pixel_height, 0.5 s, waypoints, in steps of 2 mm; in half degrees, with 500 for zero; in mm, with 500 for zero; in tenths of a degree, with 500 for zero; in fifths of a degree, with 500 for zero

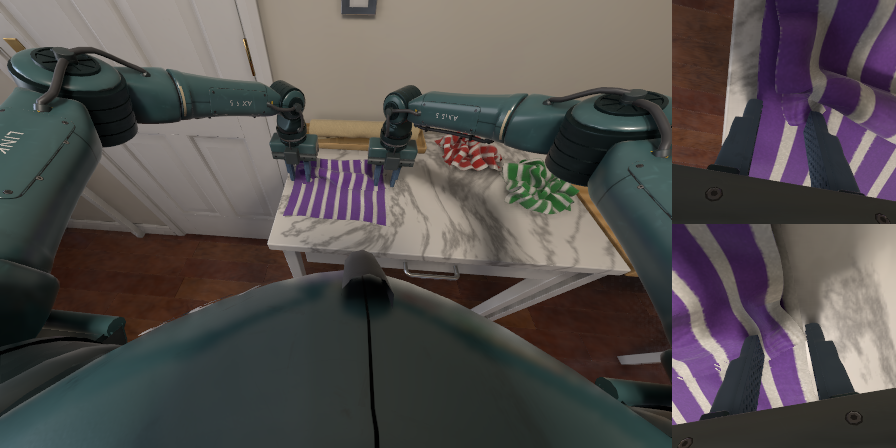R 135 439 459, 0 100 0, 99 0 -10, 34. L -100 438 480, 1 100 0, 99 -1 -10, 34. Base. Head 6 54. Camera 1300, 0 81 58, 100 0 0

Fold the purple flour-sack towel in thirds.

R386172448499500500503 L297167448500500500503 B500500500 E500500
